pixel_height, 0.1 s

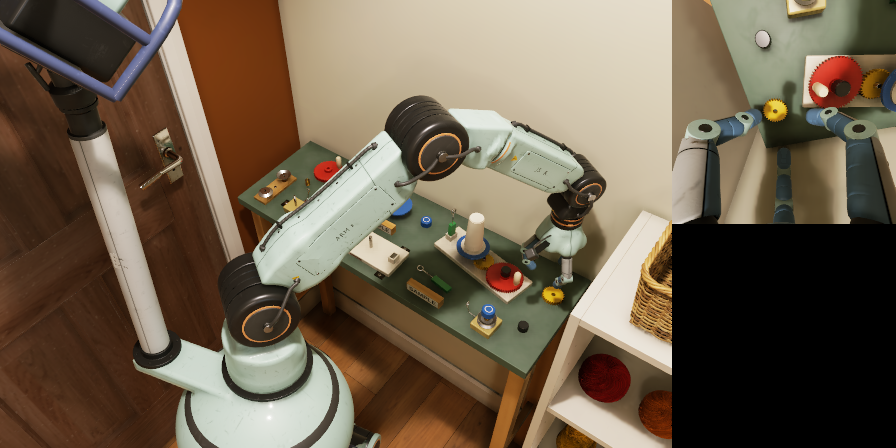R 375 1006 789, -1 100 0, -12 0 99, 58, tips 0 -37 146, 32 18 147, -32 18 147. Camera 1100, -6 73 69, 100 8 0

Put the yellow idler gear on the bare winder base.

R556278064499507499501t500499500i500500500m500500500
